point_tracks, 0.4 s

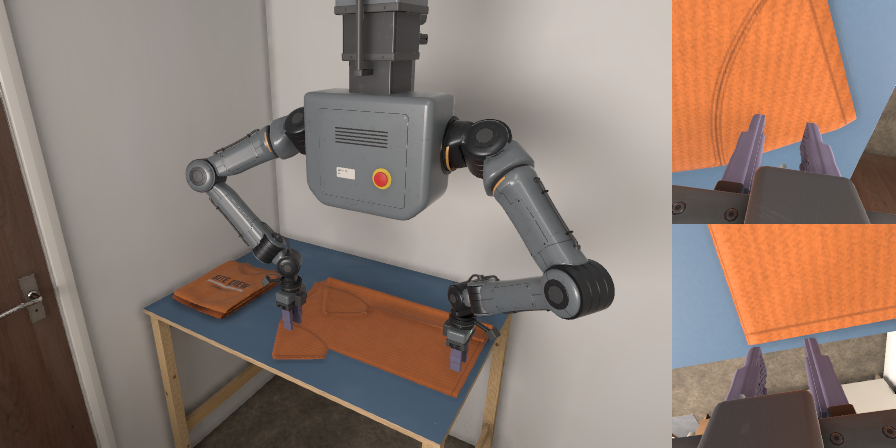R 337 378 1240, 2 93 37, 55 -32 77, 37. L -136 311 1427, 1 93 36, -55 31 -78, 34. Base. Camera 892, -1 -93 -37
0: (461.0, 323.5, 1.196)
1: (454.1, 366.4, 1.218)
2: (461.0, 354.9, 1.262)
10: (290.1, 287.9, 1.384)
11: (286.5, 325.5, 1.406)
12: (297.2, 317.3, 1.448)
base: (0.000, 0.000, 0.000)

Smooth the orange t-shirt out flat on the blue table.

0: (461.3, 323.2, 1.197)
1: (454.4, 366.0, 1.219)
2: (461.3, 354.5, 1.263)
10: (290.3, 287.8, 1.385)
11: (286.8, 325.3, 1.407)
12: (297.5, 317.1, 1.450)
base: (-0.029, 0.000, 0.000)
